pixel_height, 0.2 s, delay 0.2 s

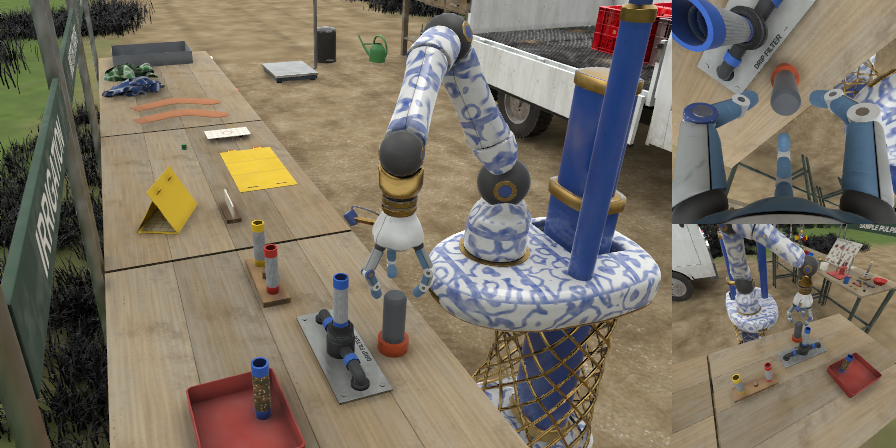R 108 595 908, 1 100 0, 84 -1 55, 66, tips 0 -41 147, 36 20 147, -36 21 146. Base. Camera 743, 0 46 89, 100 0 0

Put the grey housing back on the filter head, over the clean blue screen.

R395288137500500500495t500504500i497499500m503498500 B500500500
